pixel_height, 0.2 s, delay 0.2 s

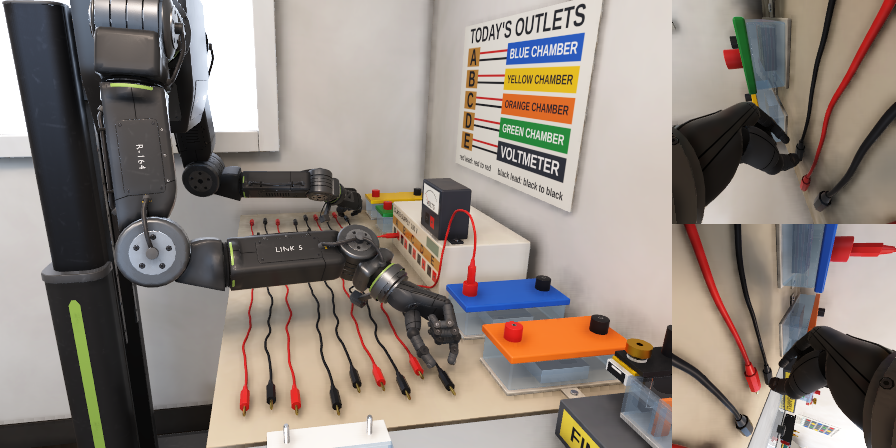R 149 382 584, 15 64 -75, 99 -4 16, 9, tips 13 24 104, 13 55 105, 6 37 62, -8 34 55, -18 33 50. L 35 383 1331, -11 64 76, -98 3 -17, 9, tips 13 -24 105, 13 -55 106, 6 -36 62, -8 -34 55, -18 -33 50. Base. Camera 410, 0 30 95, 100 0 0

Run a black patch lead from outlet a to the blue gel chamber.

R439368009500499500501t500500500i500500500m500500500r500500500l500500500 L347219009500500500499t500500500i500500500m500500500r500500500l500500500 B500500500
